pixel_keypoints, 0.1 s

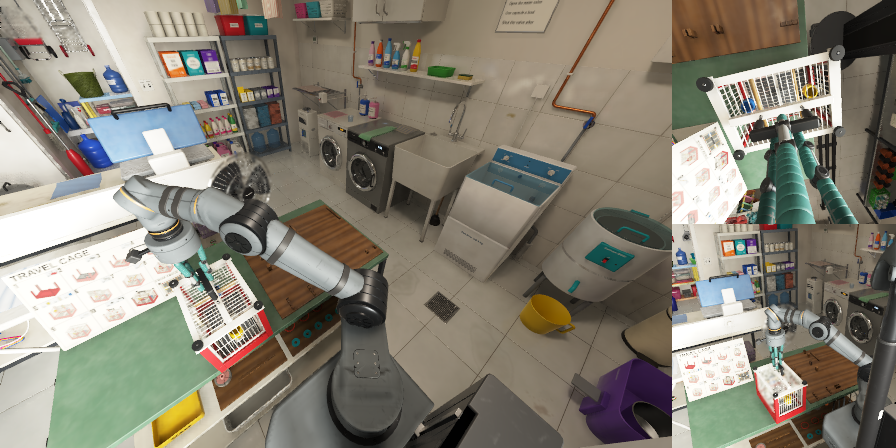R -394 167 660, 0 75 66, 95 21 -24, 27. Base. Camera 847, 0 -75 -66

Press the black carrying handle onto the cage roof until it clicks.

R350546513365583506371587516 B500500500
